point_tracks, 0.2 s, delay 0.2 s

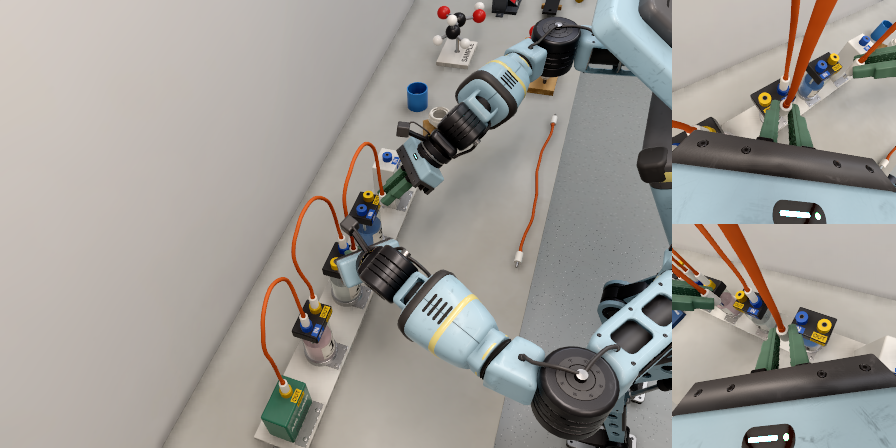R 104 -59 1199, -66 61 44, -23 -71 66, 14. L 37 58 1114, -22 -10 97, 92 -36 17, 14. Base. Camera 1103, -12 -64 -76
0: (427.2, 156.1, 1.147)
1: (387.5, 200.3, 1.188)
2: (382.8, 189.1, 1.210)
10: (372.1, 263.6, 0.997)
11: (362.5, 249.8, 1.117)
12: (346.4, 256.2, 1.111)
base: (0.000, 0.000, 0.000)

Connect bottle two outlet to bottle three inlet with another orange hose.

0: (418.8, 154.8, 1.152)
1: (378.6, 196.5, 1.198)
2: (375.9, 190.0, 1.211)
10: (363.8, 260.4, 1.002)
11: (352.1, 249.3, 1.120)
12: (342.6, 253.1, 1.117)
